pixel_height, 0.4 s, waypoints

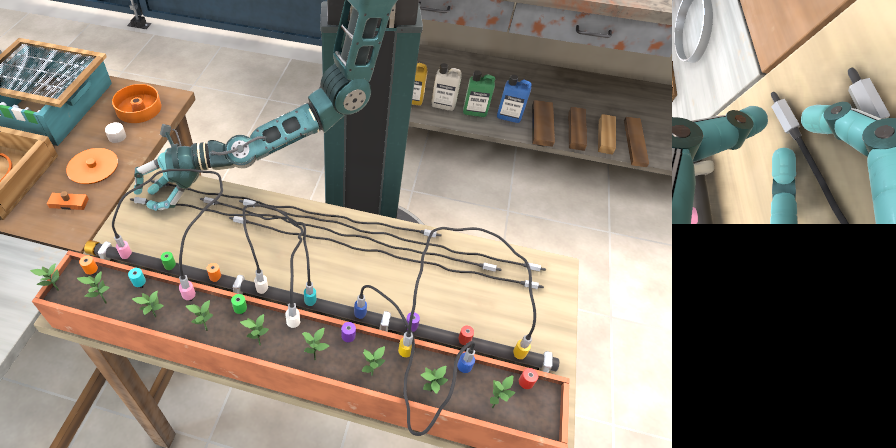R -423 953 858, -75 65 -12, 64 76 11, 30, tips 0 -22 152, 20 12 152, -20 12 152. Base. Camera 982, 0 78 63, 100 0 0

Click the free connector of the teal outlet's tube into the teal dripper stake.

R143197019500500500496t500503500i497499500m502499500 B500500500
